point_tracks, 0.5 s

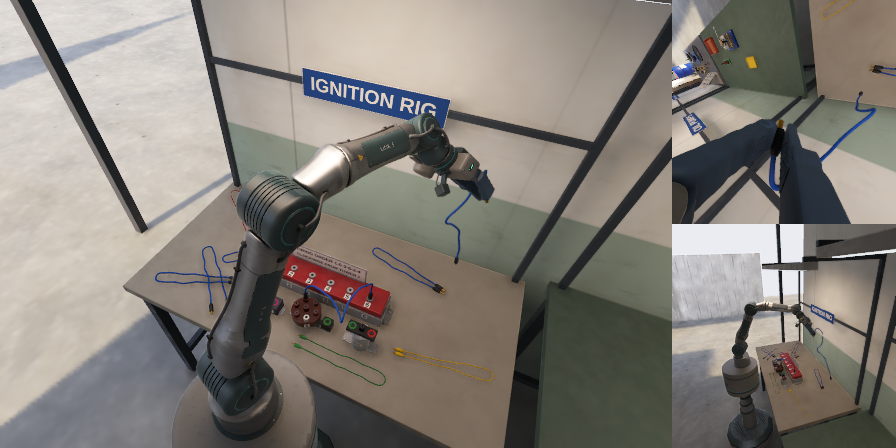R 362 -77 912, 75 47 47, -43 -19 88, 12. Base. Camera 1179, 2 -70 -71
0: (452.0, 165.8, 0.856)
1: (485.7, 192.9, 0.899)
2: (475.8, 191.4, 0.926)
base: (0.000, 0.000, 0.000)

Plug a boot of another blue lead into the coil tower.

0: (440.3, 223.4, 0.859)
1: (471.7, 236.0, 0.922)
2: (464.5, 235.8, 0.938)
